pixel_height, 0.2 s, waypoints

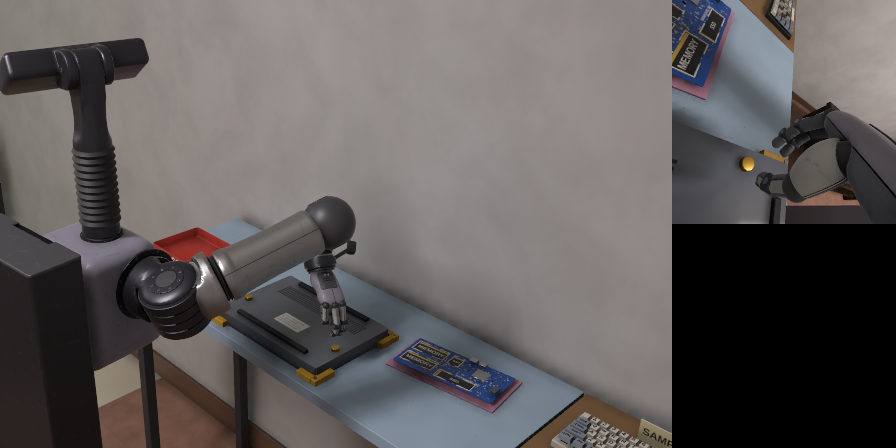R 19 904 1436, 0 100 0, 34 0 -94, 29, tips 13 18 104, 20 60 105, 5 60 105, -8 34 56. Base. Camera 991, 1 43 90, 100 -3 0

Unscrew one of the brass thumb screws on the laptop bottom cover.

R333326083500550500489t500510498i500494499m500495499r500500499 B500500500
